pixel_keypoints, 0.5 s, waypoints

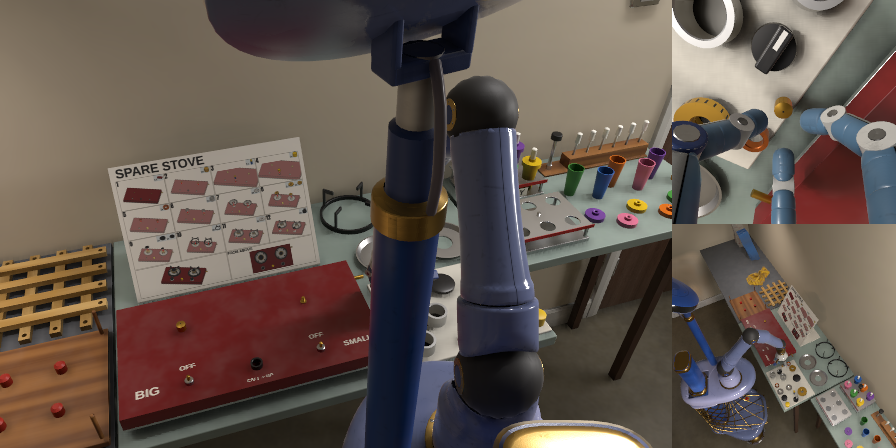R 112 151 1214, 1 78 63, -94 22 -25, 29, tips 0 -23 146, 20 11 146, -20 11 146. Base. Camera 948, -1 -78 -63

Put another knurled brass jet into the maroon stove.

R554563520561620519542628520t500503500i497498500m503499500
